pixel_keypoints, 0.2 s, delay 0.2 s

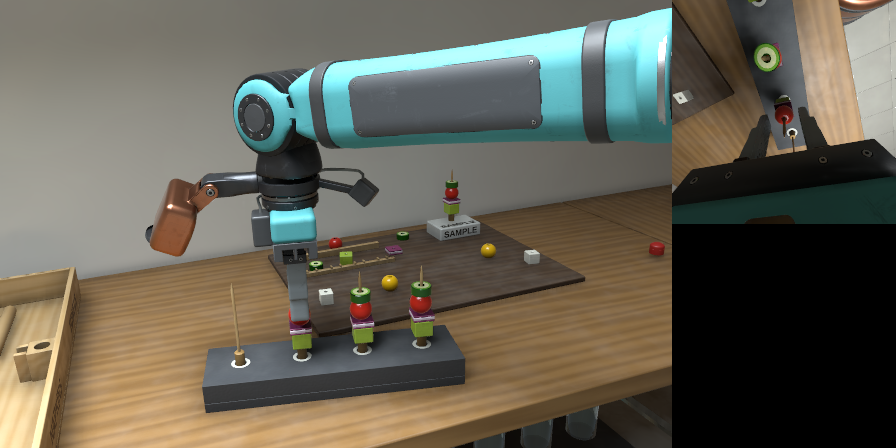R -45 91 696, 5 95 32, 12 31 -94, 40. Base. Camera 419, -5 -95 -32

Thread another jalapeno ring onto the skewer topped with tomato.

R464360518465497515477519519 B500500500
